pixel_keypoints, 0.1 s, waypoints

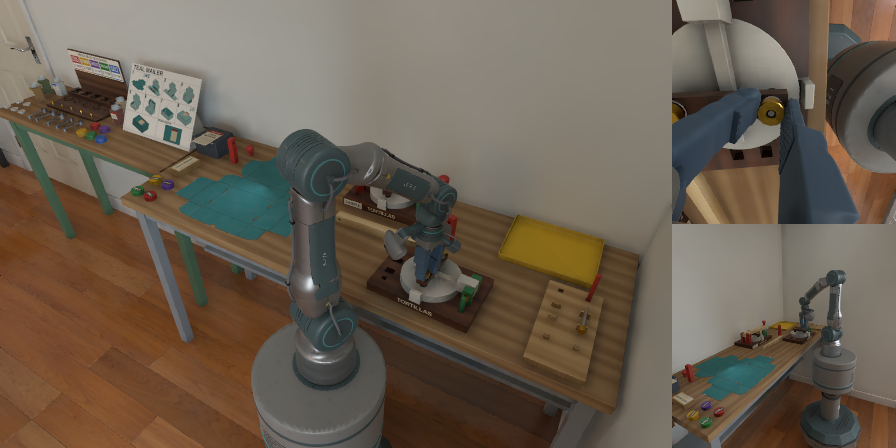R 227 132 1250, -2 81 59, -81 34 -49, 25. Base. Camera 987, -2 -78 -62

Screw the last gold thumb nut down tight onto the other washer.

R590518503587570496579569515 B500500500
